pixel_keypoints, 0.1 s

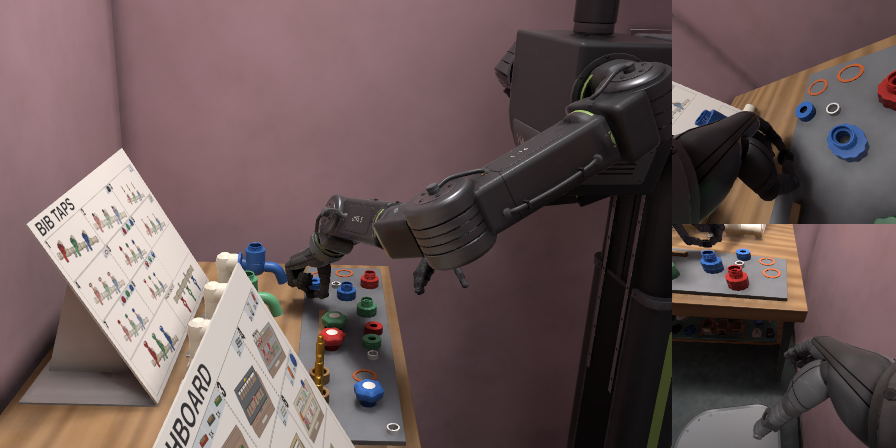R 216 128 1452, 6 97 -23, -89 16 43, 81, tips 13 -10 103, 18 89 104, 3 90 105, -11 90 102, -24 88 86. L -46 131 1281, -2 94 33, 72 25 -65, 7, tips 14 -25 90, 15 -52 92, 6 -37 57, -8 -34 52, -17 -33 46. Camera 570, 3 -94 -33

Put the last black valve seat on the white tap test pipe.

R598506500627587500580595500 L475503497478599499470594495t500498499i501504498m500500498r500500498l500500499
